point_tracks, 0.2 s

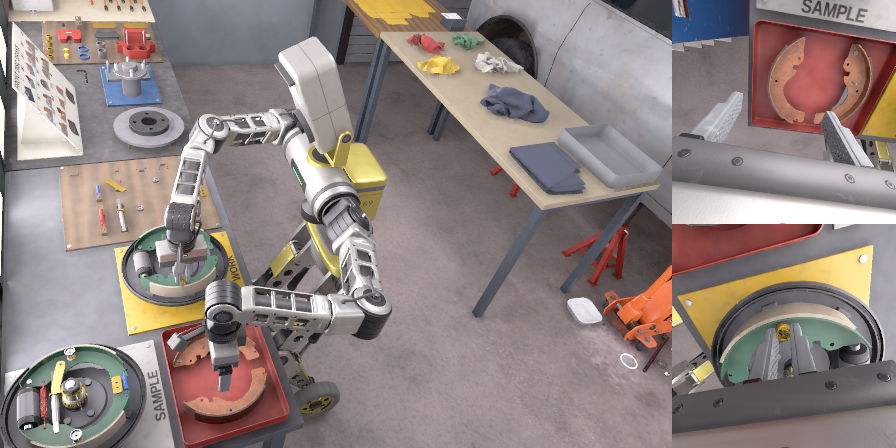R -386 133 1301, -18 71 68, -91 15 -39, 15. L -235 285 1050, -18 71 68, -30 -70 65, 90. Base. Camera 1165, 18 -71 -68
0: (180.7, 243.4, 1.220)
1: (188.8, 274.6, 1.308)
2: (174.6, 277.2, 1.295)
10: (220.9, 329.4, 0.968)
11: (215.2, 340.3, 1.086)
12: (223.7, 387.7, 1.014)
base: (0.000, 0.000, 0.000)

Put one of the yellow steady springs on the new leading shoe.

0: (180.5, 244.7, 1.223)
1: (185.6, 276.3, 1.309)
2: (177.4, 277.8, 1.301)
